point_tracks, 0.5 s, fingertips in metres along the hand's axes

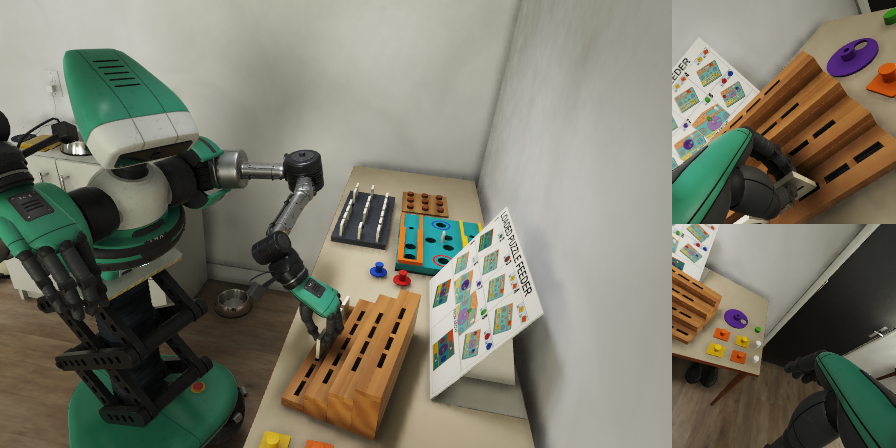R -353 80 607, -7 87 49, 86 30 -42, 96, tips 15 -12 123, 21 106 124, 4 106 125, -13 107 122, -28 104 102. L -31 238 965, 3 85 52, -93 -17 32, 3, tips 15 -37 124, 24 -55 125, 6 -56 125, -10 -42 56, -22 -41 51. Base. Camera 755, 7 -87 -48
0: (47.9, 202.8, 0.549)
1: (43.4, 268.4, 0.632)
2: (96.9, 299.8, 0.583)
3 thumb: (0.015, -0.012, 0.123)
4 index: (0.021, 0.106, 0.124)
5 middle: (0.004, 0.106, 0.125)
6 ring: (-0.013, 0.107, 0.122)
7 little: (-0.028, 0.104, 0.102)
10: (317.7, 292.0, 0.902)
11: (315.5, 334.5, 0.969)
12: (325.6, 337.3, 0.961)
13 thumb: (0.015, -0.037, 0.124)
14 index: (0.024, -0.055, 0.125)
15 middle: (0.006, -0.056, 0.125)
16 ring: (-0.010, -0.042, 0.056)
17 little: (-0.022, -0.041, 0.051)
base: (0.000, 0.000, 0.000)

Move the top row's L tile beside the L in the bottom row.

0: (47.8, 202.8, 0.549)
1: (43.3, 268.3, 0.632)
2: (96.8, 299.7, 0.583)
10: (317.3, 294.9, 0.908)
11: (315.6, 337.7, 0.973)
12: (324.3, 340.0, 0.966)
13 thumb: (0.017, -0.050, 0.119)
14 index: (0.022, -0.049, 0.123)
15 middle: (0.006, -0.049, 0.122)
17 little: (-0.021, -0.041, 0.051)
base: (0.000, 0.000, 0.001)
